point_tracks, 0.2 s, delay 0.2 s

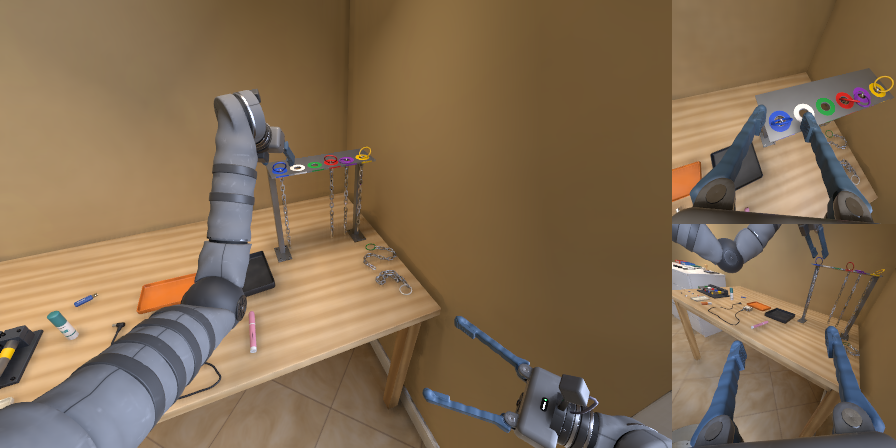R 194 235 500, -78 -26 57, 56 -71 43, 124. L -157 -176 766, 7 7 99, 100 5 -8, 56. Camera 702, 0 -81 -59
0: (524.6, 398.6, 0.431)
1: (428.5, 396.4, 0.469)
2: (460.6, 321.3, 0.531)
10: (262.1, 141.8, 0.647)
11: (290.4, 158.1, 0.764)
12: (262.9, 157.1, 0.769)

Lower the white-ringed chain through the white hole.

0: (530.4, 416.6, 0.412)
1: (429.6, 412.9, 0.449)
2: (462.7, 332.8, 0.511)
10: (274.9, 165.2, 0.605)
11: (307.4, 179.2, 0.720)
12: (270.9, 177.2, 0.729)
